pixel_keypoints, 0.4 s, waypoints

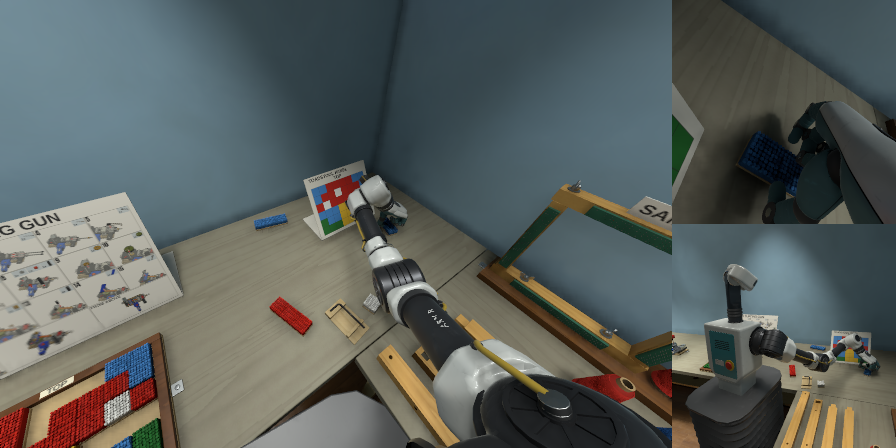R 201 4 853, -5 73 69, 92 -24 31, 29, tips 16 16 107, 16 77 107, 6 44 74, -10 40 66, -22 39 60. Base. Head -26 38. Camera 600, 5 -72 -69

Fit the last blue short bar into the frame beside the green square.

R558465505547504507555500503t501506500i501493500m501500500r500500499l501499499 B500500500 E501499
